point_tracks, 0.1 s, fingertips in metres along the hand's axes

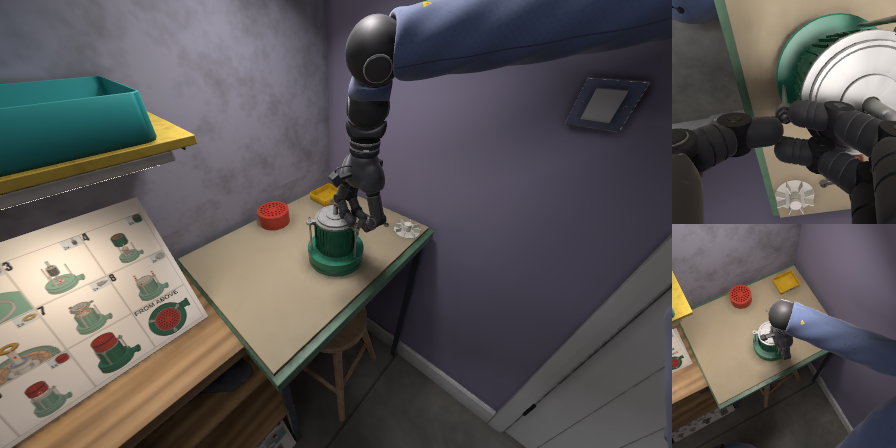R 55 0 627, -1 80 60, -56 -50 66, 0, tips 0 -12 159, 15 12 162, -15 3 158. Base. Head -8 36. Camera 536, 0 -80 -59
0: (361.3, 177.9, 0.556)
1: (360.5, 225.0, 0.621)
2: (355.4, 220.9, 0.634)
3 thumb: (0.000, -0.012, 0.159)
4 index: (0.015, 0.012, 0.162)
5 middle: (-0.015, 0.003, 0.158)
base: (0.000, 0.000, 0.000)
head: (-0.147, 0.633)

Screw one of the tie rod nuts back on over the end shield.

0: (361.6, 178.0, 0.556)
1: (360.7, 225.2, 0.621)
2: (356.1, 220.9, 0.635)
3 thumb: (0.000, -0.006, 0.155)
4 index: (0.015, 0.002, 0.156)
head: (-0.145, 0.632)
